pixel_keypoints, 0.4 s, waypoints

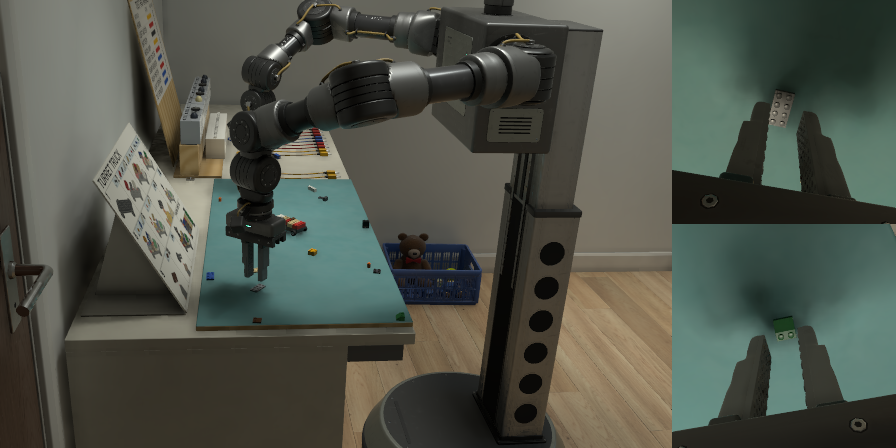R -215 -131 2006, -4 93 36, 28 -34 90, 22. L -159 96 1436, -4 93 37, -87 -21 45, 22. Base. Camera 668, 4 -93 -36

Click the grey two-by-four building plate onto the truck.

R422365500 L421503509413583508430590508 B500500500
